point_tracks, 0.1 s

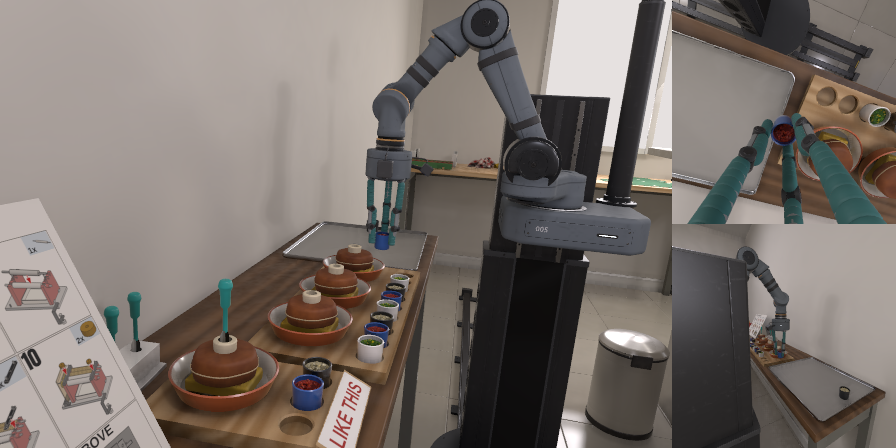R 107 30 1152, -6 97 22, 73 19 -65, 36. Base. Camera 359, 5 -97 -22
0: (385.9, 184.1, 1.126)
1: (372.2, 233.3, 1.171)
2: (391.5, 238.4, 1.134)
base: (0.000, 0.000, 0.000)

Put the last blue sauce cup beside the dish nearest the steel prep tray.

0: (394.5, 186.2, 1.075)
1: (380.5, 237.9, 1.119)
2: (400.1, 243.0, 1.084)
